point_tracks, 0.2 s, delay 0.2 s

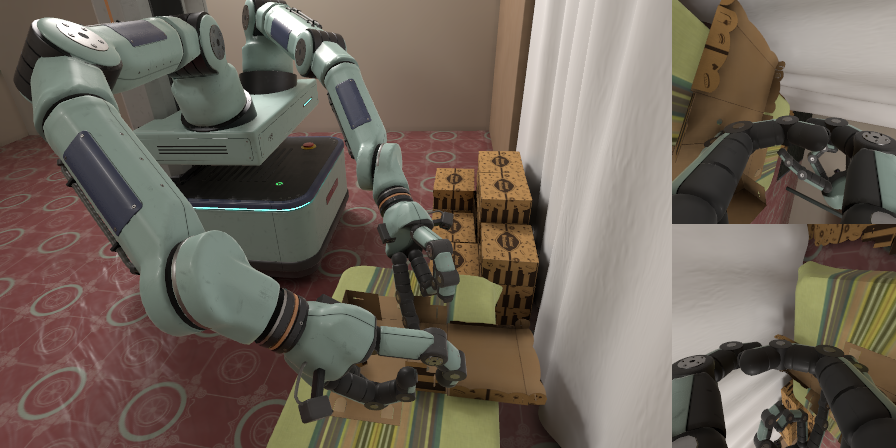R 101 185 504, 82 47 34, -57 54 62, 46, tips 0 -36 165, 15 -25 119, -15 91 178. L 151 120 654, 25 80 -54, 13 -58 -80, 43, tips 0 36 165, 15 25 119, -15 -85 180. Camera 723, -9 -87 -49
0: (338.3, 346.4, 0.464)
1: (445.3, 376.5, 0.484)
2: (404.7, 394.5, 0.525)
3: (0.000, -0.036, 0.165)
4: (0.015, -0.025, 0.119)
5: (-0.015, 0.091, 0.178)
10: (409.1, 237.6, 0.719)
11: (444.2, 294.5, 0.628)
12: (430.7, 313.3, 0.679)
13: (0.000, 0.036, 0.165)
14: (0.015, 0.025, 0.119)
15: (-0.015, -0.085, 0.180)

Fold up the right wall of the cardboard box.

0: (340.6, 336.1, 0.493)
1: (443.8, 375.8, 0.498)
2: (405.2, 404.4, 0.529)
4: (0.015, -0.025, 0.120)
5: (-0.015, 0.090, 0.178)
10: (409.1, 240.2, 0.722)
11: (444.5, 296.5, 0.629)
12: (430.7, 316.1, 0.682)
15: (-0.015, -0.091, 0.178)
